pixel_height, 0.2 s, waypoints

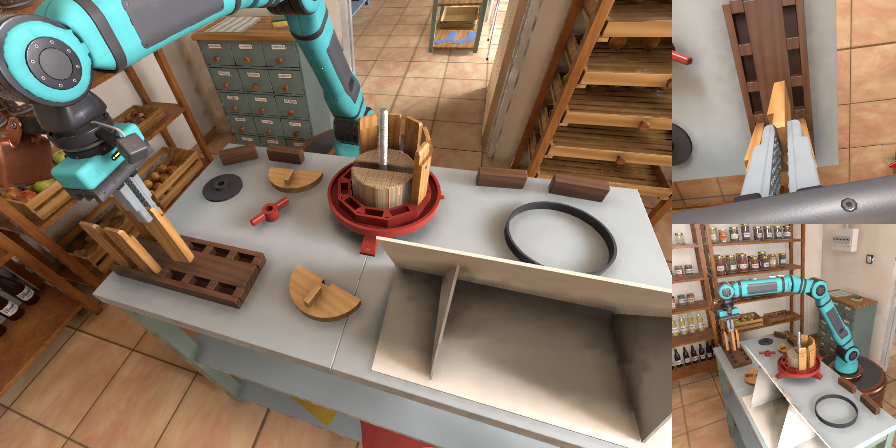R -331 325 352, 0 100 0, -21 0 -98, 8. Camera 508, -8 74 67, 99 10 0

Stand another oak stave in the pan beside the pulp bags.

R184184199499476500492
